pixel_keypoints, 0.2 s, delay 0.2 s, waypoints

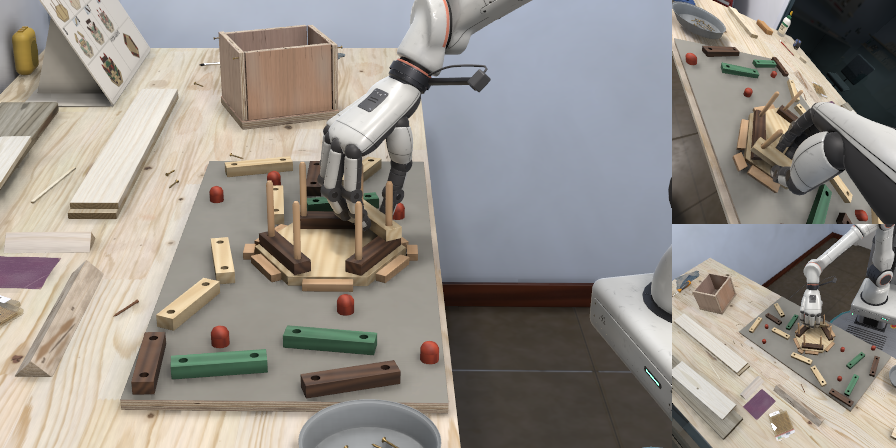R 53 -17 1644, 2 91 41, -85 23 -48, 22, tips 21 42 176, 30 86 178, 5 85 177, -18 82 173, -39 83 156. Base. Camera 736, -1 -91 -42

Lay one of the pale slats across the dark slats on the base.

R535357497550467499520478496t500495500i500506500m500506500r500507500l500506500 B500500500
